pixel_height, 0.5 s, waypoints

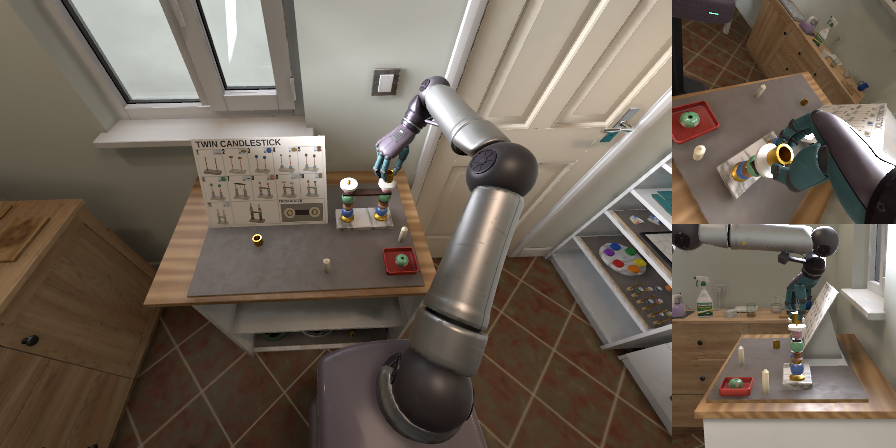R 161 521 602, 0 100 -1, -86 -1 -51, 22, tips 15 29 124, 24 66 125, 5 66 125, -10 43 56, -22 41 51. Base. Head -4 52. Camera 754, 0 79 62, 100 0 0

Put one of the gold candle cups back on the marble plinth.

R388174229500512500485t501519494i498490497m501491497r500499500l501500501 B500500500 E500499
